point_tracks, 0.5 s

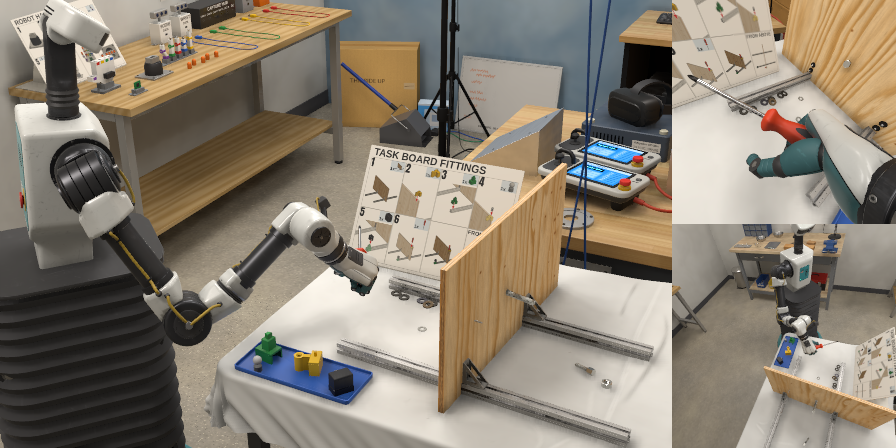R 44 138 2017, -8 67 74, 100 6 5, 0, tips 53 16 119, 18 28 73, 5 34 67, -10 36 63, -24 37 53. Base. Camera 1853, -3 -90 -44
0: (360.7, 250.8, 1.928)
1: (350.7, 286.5, 2.017)
2: (360.0, 287.0, 2.018)
3: (0.053, 0.016, 0.119)
4: (0.018, 0.028, 0.073)
5: (0.005, 0.034, 0.067)
6: (-0.010, 0.036, 0.063)
7: (-0.024, 0.037, 0.053)
base: (0.000, 0.000, 0.000)

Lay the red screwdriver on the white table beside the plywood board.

0: (349.8, 256.7, 2.006)
1: (345.3, 299.8, 2.075)
2: (354.6, 298.9, 2.077)
5: (0.006, 0.036, 0.065)
6: (-0.010, 0.039, 0.059)
7: (-0.023, 0.038, 0.053)
